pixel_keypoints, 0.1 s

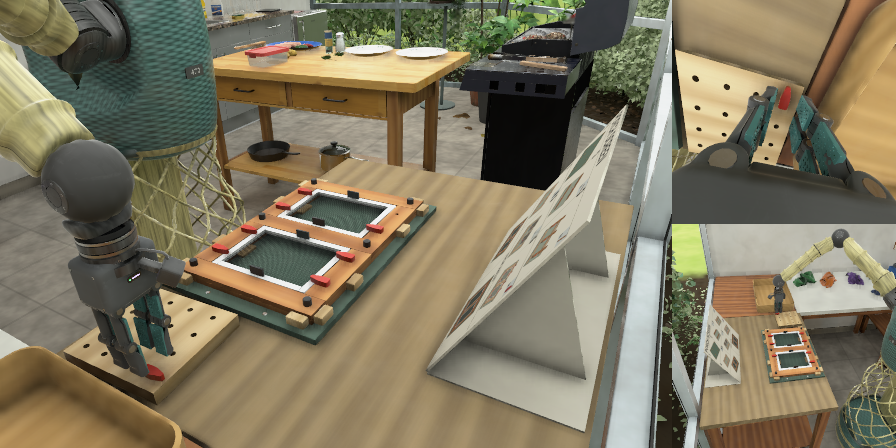R -247 157 629, 5 88 48, -49 44 -75, 28. Base. Camera 493, -5 -88 -48

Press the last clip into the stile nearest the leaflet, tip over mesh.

R285576507322673506293709506 B500500500
